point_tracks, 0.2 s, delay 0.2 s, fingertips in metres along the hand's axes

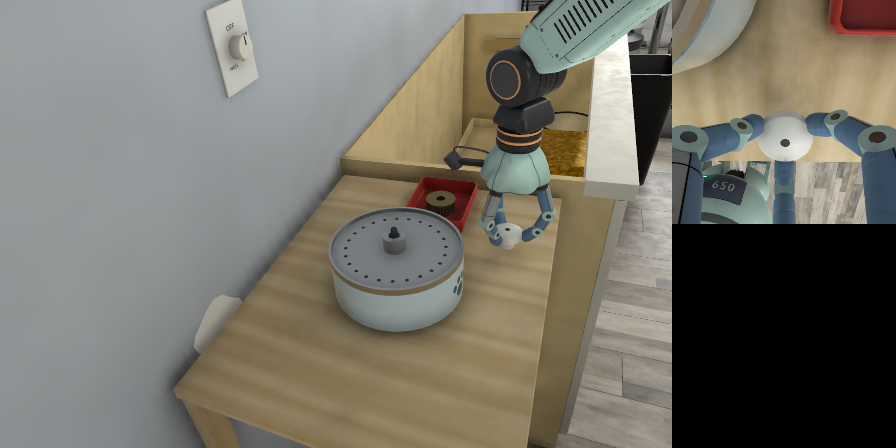R 272 10 764, 11 81 57, 80 -41 43, 38, tips 0 -26 146, 24 14 146, -23 13 146. Base. Camera 1373, -13 -81 -57
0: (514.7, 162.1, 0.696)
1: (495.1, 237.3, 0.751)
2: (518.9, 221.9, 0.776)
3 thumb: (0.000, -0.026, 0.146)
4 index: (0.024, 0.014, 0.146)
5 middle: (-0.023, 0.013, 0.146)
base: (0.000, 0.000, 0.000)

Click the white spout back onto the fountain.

0: (483.8, 122.3, 0.648)
1: (470.5, 204.2, 0.706)
2: (487.7, 191.8, 0.727)
3 thumb: (0.000, -0.006, 0.137)
4 index: (-0.001, -0.001, 0.132)
5 middle: (0.002, -0.001, 0.131)
